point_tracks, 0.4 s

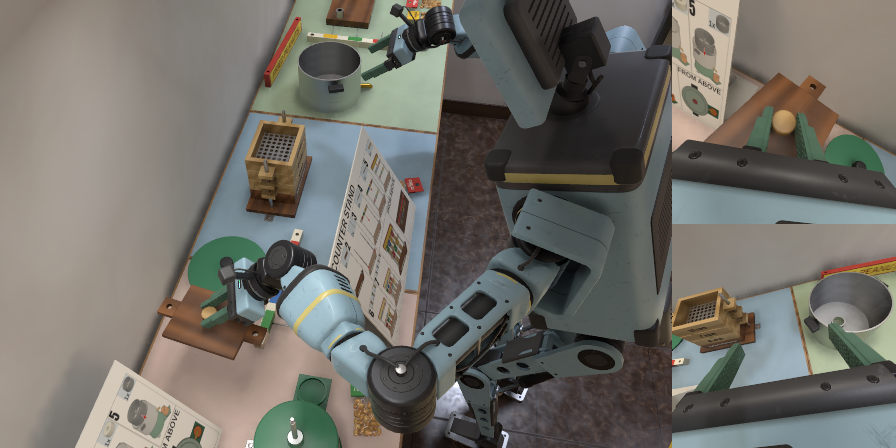R 90 -426 1582, -78 27 56, 18 -76 62, 110. L -240 170 1138, -78 48 41, -15 -77 62, 29. Base. Camera 1220, -1 -63 -78
0: (408.3, 40.8, 1.515)
1: (365.6, 75.8, 1.542)
2: (372.8, 46.5, 1.622)
10: (253.6, 284.8, 1.089)
11: (207.6, 301.9, 1.153)
12: (208.1, 324.0, 1.123)
base: (0.000, 0.000, 0.000)

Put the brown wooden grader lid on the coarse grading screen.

0: (408.2, 40.9, 1.515)
1: (365.6, 76.0, 1.542)
2: (372.8, 46.7, 1.623)
10: (260.1, 250.3, 1.101)
11: (217.6, 263.4, 1.173)
12: (214.8, 271.9, 1.160)
